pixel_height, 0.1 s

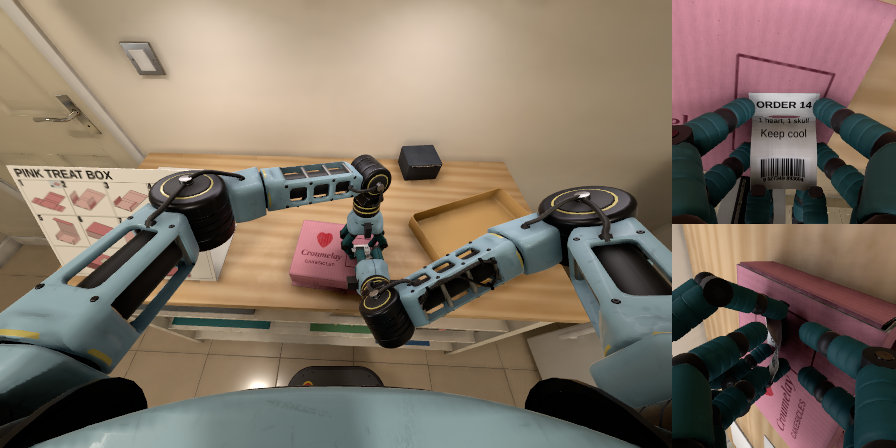R 72 523 257, -2 67 74, 1 74 -67, 21, tips 19 -19 131, 19 18 131, -19 18 131, -19 -18 132. L 68 541 304, 1 98 -20, 100 0 6, 39, tips 19 27 131, 19 -28 131, -19 -27 131, -19 28 131. Base. Head 0 54. Camera 617, 0 81 58, 100 0 0

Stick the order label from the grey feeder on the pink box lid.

R364258094500500500501t500500501i500500500m500500500r500500500 L361248075t500500500i500500500m500500500r500500500 B500500500
